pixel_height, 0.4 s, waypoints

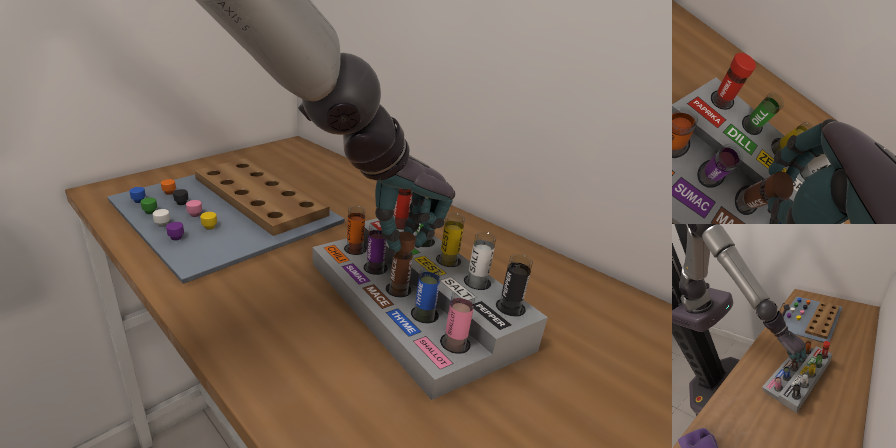R 97 321 548, 1 100 0, 83 -1 55, 17, tips 12 29 124, 26 60 125, 5 62 124, -10 43 56, -22 42 51. Base. Camera 435, 1 48 88, 100 -2 0

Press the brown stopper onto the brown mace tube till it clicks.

R403236116499500501501t500498500i500502500m500502500r500500500l500500500 B500500500
